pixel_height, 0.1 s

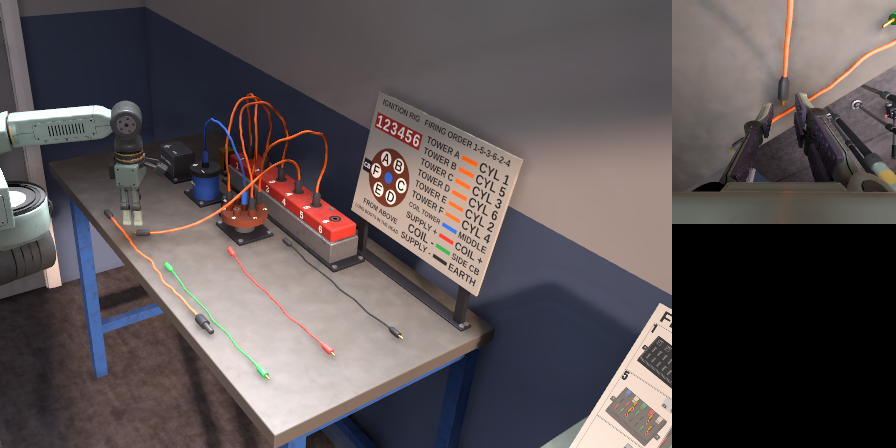R -433 849 1472, 0 100 -1, 0 -1 -100, 27. Base. Camera 909, 3 50 87, 100 -7 0

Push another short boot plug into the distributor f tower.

R134215057501500500500 B500500500
